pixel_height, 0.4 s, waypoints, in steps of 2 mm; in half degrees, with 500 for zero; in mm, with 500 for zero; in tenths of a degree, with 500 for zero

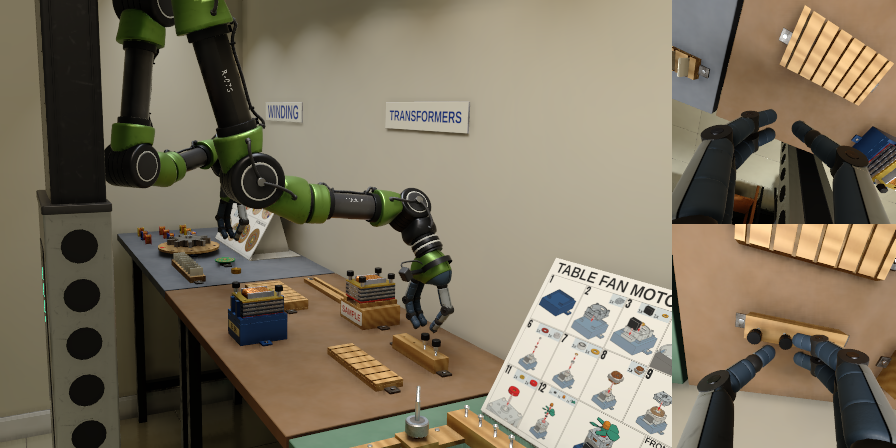R 195 431 1300, -3 100 3, -69 -4 72, 19, tips 0 -18 145, 12 18 146, -12 17 146. L -275 339 1752, -4 100 -3, 73 1 -69, 17, tips 0 17 146, 12 -16 147, -12 -16 147. Base. Camera 1340, 0 17 98, 100 -2 0

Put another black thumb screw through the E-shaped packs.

R426330444500500500499t500500501i500500500m500499500 L232233500500500500501t500500500i500500500m500500500 B500499500
